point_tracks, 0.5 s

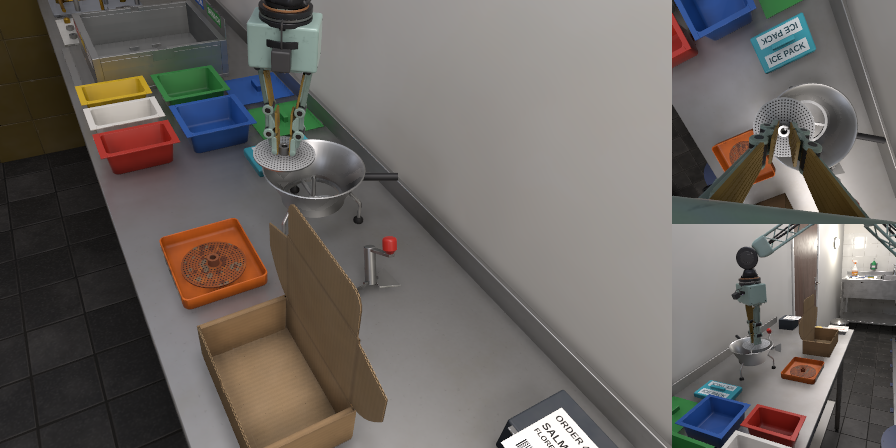R -101 -163 1045, -7 76 65, 100 10 0, 20. Camera 753, 5 -75 -66
0: (284.2, 83.1, 0.967)
1: (273.3, 138.9, 1.045)
2: (293.9, 140.9, 1.045)

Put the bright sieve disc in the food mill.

0: (315.5, 89.1, 0.965)
1: (308.4, 145.0, 1.043)
2: (318.6, 145.9, 1.043)
